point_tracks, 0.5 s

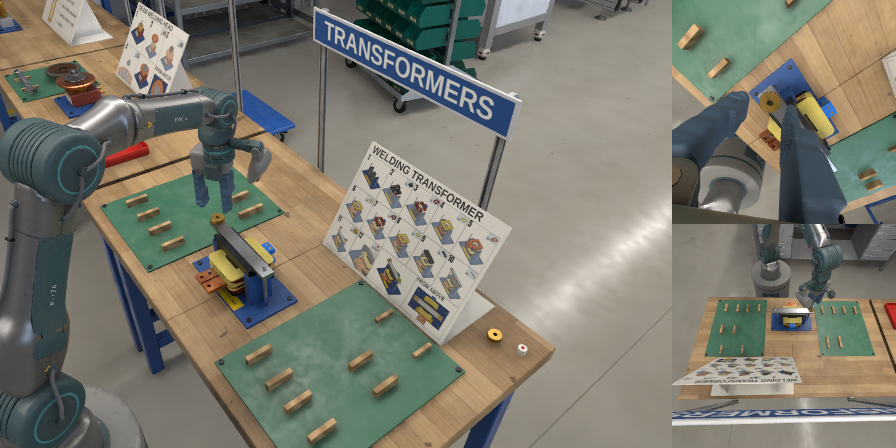R -258 -43 1229, -4 77 63, 97 19 -17, 44. Base. Camera 929, 4 -77 -63
0: (218.7, 160.6, 1.153)
1: (211.0, 201.9, 1.234)
2: (236.6, 207.0, 1.223)
base: (0.000, 0.000, 0.000)

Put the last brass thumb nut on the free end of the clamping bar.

0: (218.7, 160.7, 1.153)
1: (211.0, 202.0, 1.234)
2: (236.6, 207.1, 1.223)
base: (0.002, -0.046, 0.000)
